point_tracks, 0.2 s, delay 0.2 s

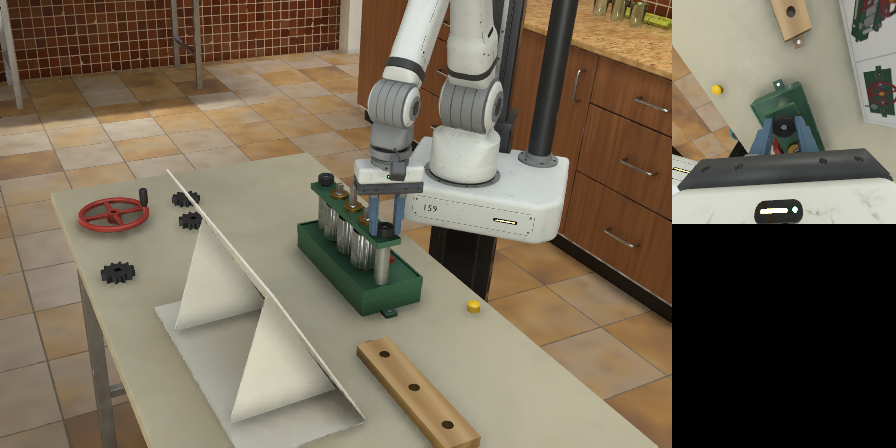R 85 5 1317, -3 88 47, -99 4 -15, 30. Base. Camera 776, 4 -88 -47
0: (388.6, 162.2, 1.261)
1: (398.1, 225.0, 1.321)
2: (369.9, 226.3, 1.313)
base: (0.000, 0.000, 0.000)

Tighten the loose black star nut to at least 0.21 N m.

0: (388.7, 161.8, 1.260)
1: (389.8, 225.4, 1.317)
2: (378.3, 225.1, 1.316)
